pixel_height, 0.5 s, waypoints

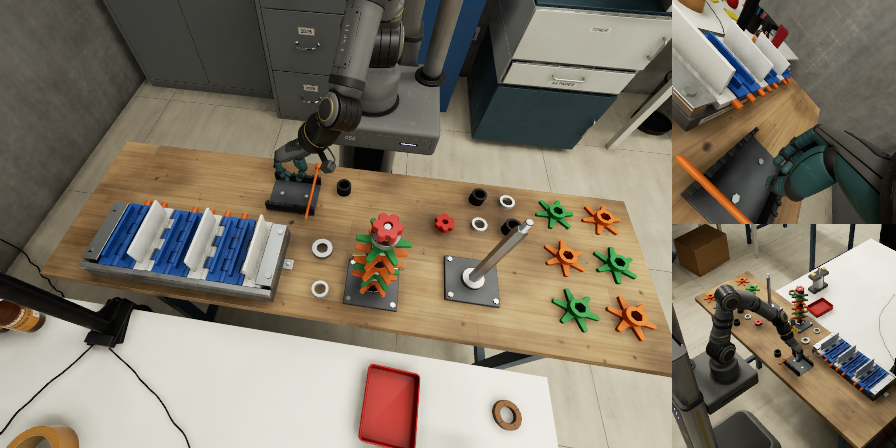R -100 587 472, 0 100 0, -99 0 15, 14, tips 13 26 104, 18 52 106, 3 52 105. Base. Camera 652, 0 86 51, 100 0 0

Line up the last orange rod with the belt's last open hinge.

R307175063500501500501t500500501i500500500m500500500 B500499500
